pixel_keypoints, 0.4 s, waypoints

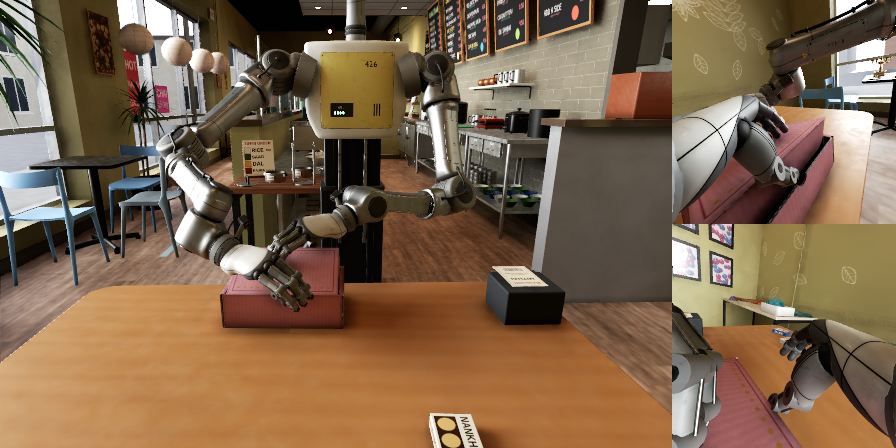R -80 139 795, 62 75 21, 51 -19 -84, 65, tips 12 11 134, 25 93 136, 7 93 135, -11 93 131. L -115 76 949, -62 75 24, 54 18 82, 60, tips 12 -13 134, 24 -90 135, 5 -90 136, -11 -91 131. Base. Camera 1193, 0 -96 -28

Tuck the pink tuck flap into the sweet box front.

R415540504447611508468608498t498490500i500499500m500500500r500500500 L480489511462550513437544509t500500499i500500500m500500500r500500500 B500500500
